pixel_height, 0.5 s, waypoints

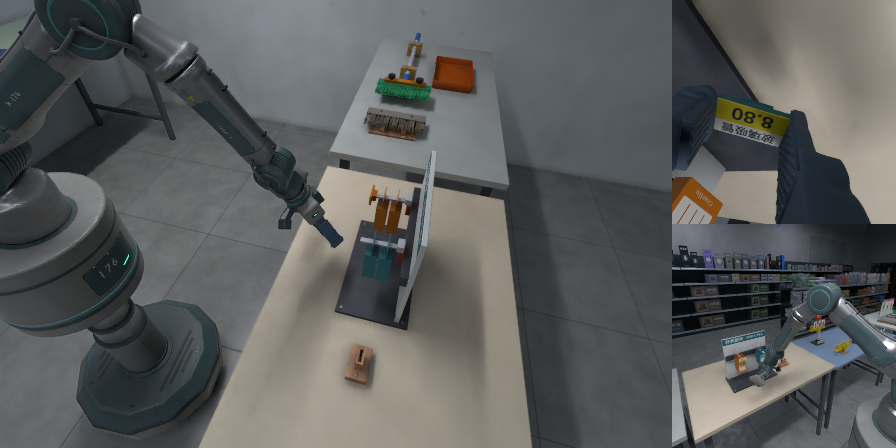R 1 679 602, 46 88 8, -50 19 84, 46. Base. Camera 761, 3 73 68, 100 -4 0

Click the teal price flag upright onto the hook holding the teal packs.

R329229121501536443490 B500500500
